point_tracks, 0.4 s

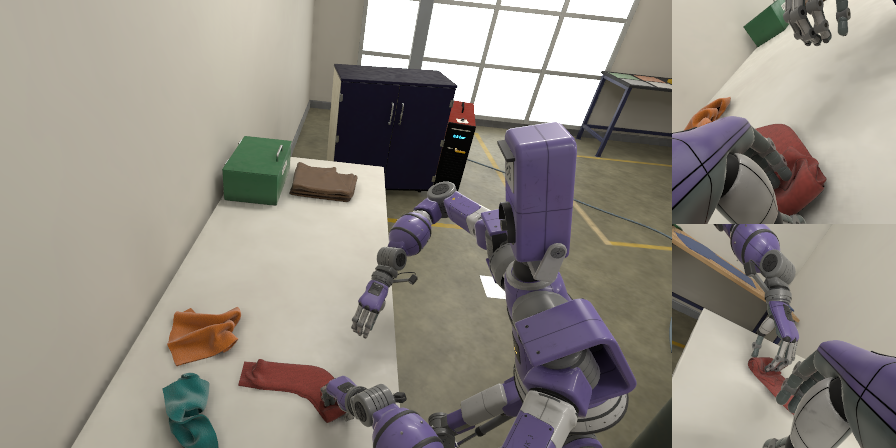R 90 305 1218, -25 94 25, -41 13 -90, 36, tips 15 21 124, 21 72 125, 4 72 125, -13 72 122. L 14 466 1073, -14 78 61, 50 58 -64, 36, tips 15 -21 124, 21 -72 126, 4 -73 125, -12 -73 122. Base. Camera 991, 9 -83 -54
0: (377.5, 291.4, 1.188)
1: (369.5, 325.2, 1.244)
2: (362.9, 332.2, 1.193)
3: (0.015, 0.021, 0.124)
4: (0.021, 0.072, 0.125)
5: (0.004, 0.072, 0.125)
6: (-0.013, 0.072, 0.122)
10: (347.9, 380.0, 1.000)
11: (346.3, 416.1, 1.055)
12: (335.0, 397.0, 1.091)
13: (0.015, -0.021, 0.124)
14: (0.021, -0.072, 0.126)
15: (0.004, -0.073, 0.125)
16: (-0.012, -0.073, 0.122)
base: (0.000, 0.000, 0.000)

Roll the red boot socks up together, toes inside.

0: (377.4, 291.4, 1.189)
1: (369.4, 325.2, 1.244)
2: (362.7, 332.2, 1.193)
4: (0.020, 0.073, 0.126)
10: (346.4, 379.0, 1.006)
11: (343.8, 412.8, 1.064)
12: (335.4, 398.8, 1.091)
13: (0.015, -0.026, 0.124)
14: (0.021, -0.062, 0.125)
15: (0.004, -0.064, 0.125)
16: (-0.012, -0.064, 0.122)
